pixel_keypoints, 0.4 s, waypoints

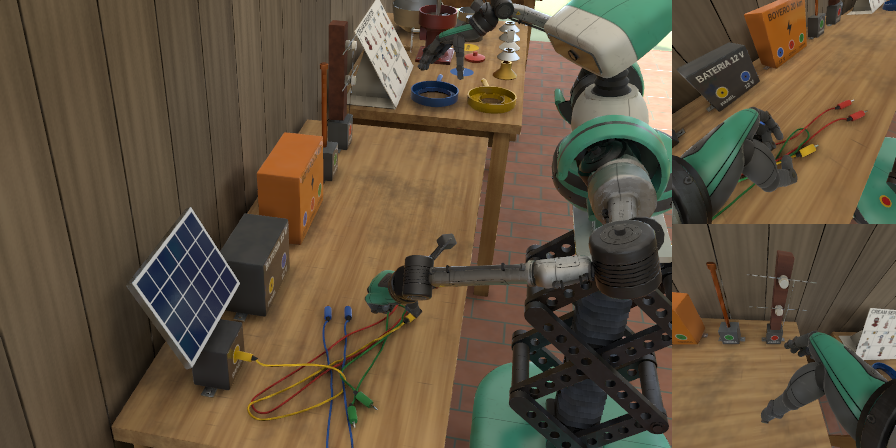R 277 -406 2007, -27 94 19, -79 -33 51, 96, tips 15 -12 123, 21 106 124, 4 106 125, -13 107 122, -28 104 102. L 128 163 1492, 28 62 73, 72 37 -59, 15, tips 17 -26 107, 17 -68 108, 6 -44 74, -10 -40 66, -21 -39 60. Base. Camera 1807, 0 -85 -53

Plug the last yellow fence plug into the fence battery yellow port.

R617202500 L554575506574631506558617508t500500500i500500500m500500500r500500500l500500500 B500500500
